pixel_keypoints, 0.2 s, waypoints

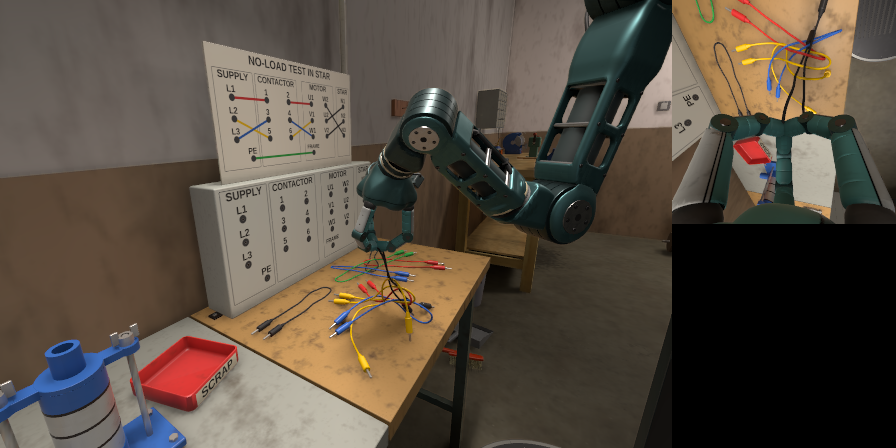R 68 46 563, -15 91 40, 27 42 -87, 0, tips 0 -7 136, 6 3 136, -7 4 136. Base. Camera 381, -4 -96 -27

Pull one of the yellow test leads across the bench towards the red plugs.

R552422484533515488538523489t500510492i487492489m512493489 B500500500
